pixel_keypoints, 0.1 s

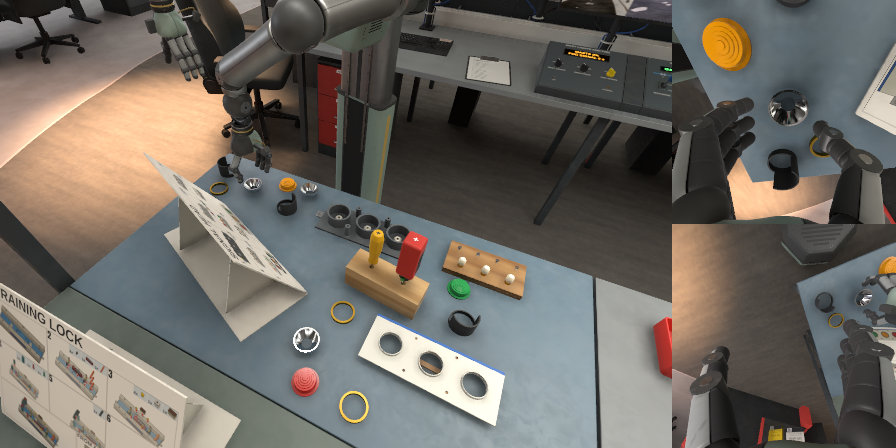R -461 -471 1032, -2 68 73, 74 50 -45, 126, tips 0 -75 145, 23 74 147, 0 74 147, -23 74 147. L -267 -165 1096, -2 68 74, -65 55 -52, 68, tips 0 44 145, 23 -42 147, 0 -42 147, -23 -42 147. Base. Camera 759, 2 -68 -73

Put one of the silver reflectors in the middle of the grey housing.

R332196500i500500500 L409372500403432497427410502t500501500i500499500m500499500r500499500 B500500500
